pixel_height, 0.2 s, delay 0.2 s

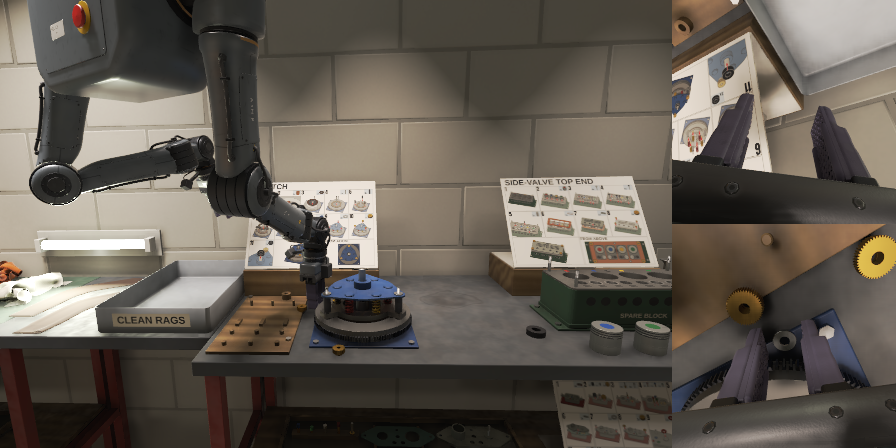R -64 396 976, 0 100 0, 39 0 92, 32. L -356 160 1141, 22 95 24, -75 0 66, 52. Base. Camera 419, 0 18 98, 100 2 0

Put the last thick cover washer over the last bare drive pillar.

R316304014500500500500 L223212259 B500500500
